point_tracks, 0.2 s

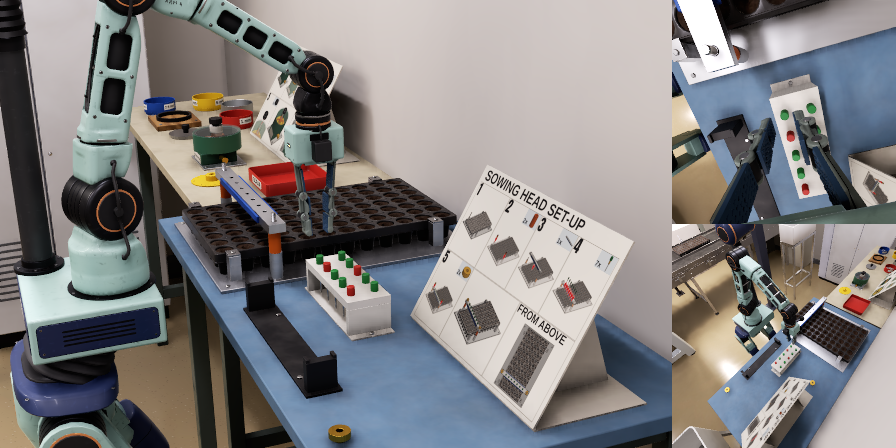R -34 -4 1884, 3 94 34, 93 -15 32, 27. Base. Camera 1656, -4 -94 -34
0: (313.7, 158.2, 1.844)
1: (304.3, 222.6, 1.877)
2: (328.4, 218.8, 1.892)
base: (0.000, 0.000, 0.000)

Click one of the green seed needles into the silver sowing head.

0: (314.6, 168.8, 1.843)
1: (305.7, 233.2, 1.876)
2: (329.8, 229.1, 1.891)
